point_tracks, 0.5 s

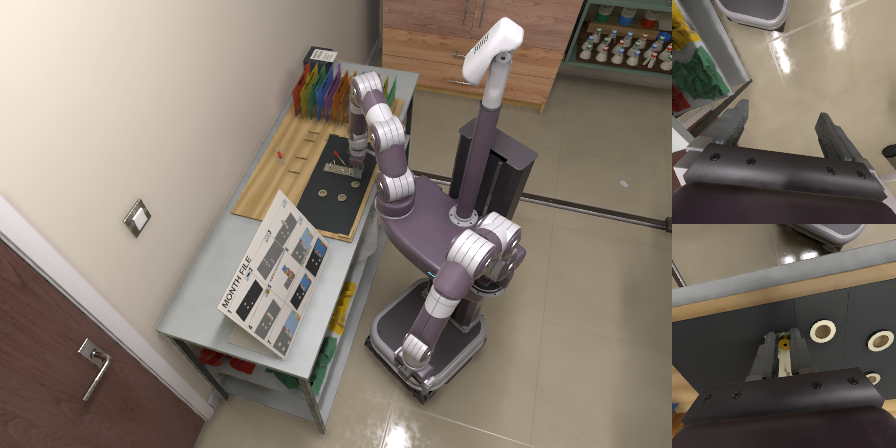R 91 -204 1927, 6 58 81, -32 78 -53, 20. L 215 426 1363, 7 58 81, 65 59 -47, 94. Base. Camera 1482, -6 -58 -81
0: (357.4, 150.4, 1.829)
1: (359.4, 168.0, 1.938)
2: (356.5, 175.3, 1.916)
10: (414.2, 359.7, 1.266)
11: (426.5, 390.0, 1.336)
12: (396.9, 360.0, 1.390)
base: (0.000, 0.000, 0.000)

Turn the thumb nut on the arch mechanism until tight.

0: (355.1, 150.8, 1.829)
1: (357.3, 168.4, 1.937)
2: (354.3, 175.6, 1.916)
10: (414.4, 359.6, 1.266)
11: (426.6, 389.9, 1.336)
12: (397.0, 360.0, 1.390)
